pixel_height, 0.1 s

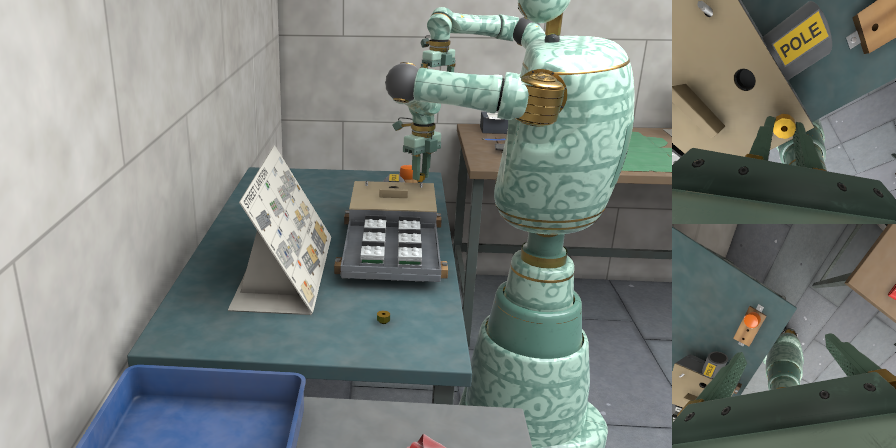R 335 483 2319, -1 100 0, 77 1 64, 110. L 247 659 1939, 0 100 0, 77 0 64, 27. Base. Camera 792, 0 39 92, 100 0 0

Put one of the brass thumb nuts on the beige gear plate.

R436086309 L421174131500500500473 B500500500
